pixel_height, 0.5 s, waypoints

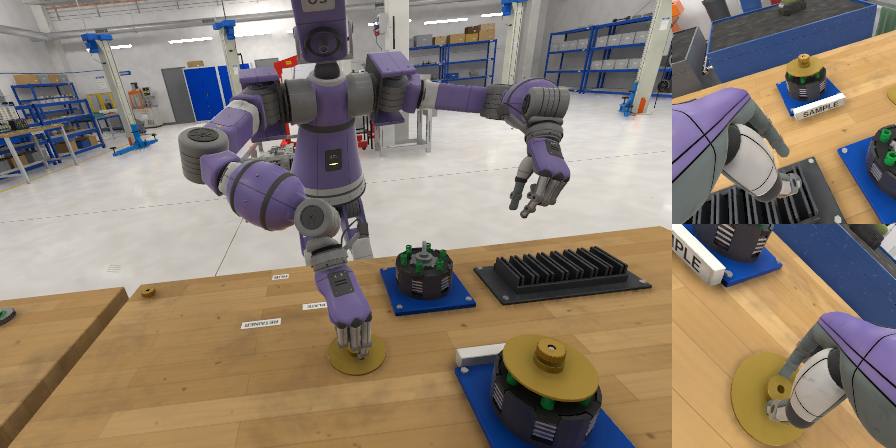R -3 422 427, 0 100 0, 33 -1 -95, 15, tips 15 26 124, 15 67 125, 6 44 70, -10 40 62. L 341 273 606, -37 93 -2, -7 0 100, 11, tips 15 -28 124, 15 -66 126, 6 -43 74, -10 -40 66. Base. Camera 440, -4 41 91, 100 9 0

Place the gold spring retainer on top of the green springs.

R358330042500500500485t501516496i502483495m500500495r500501496 L519206168500500500499t500499500i500500500m500500500r500500500 B500500500
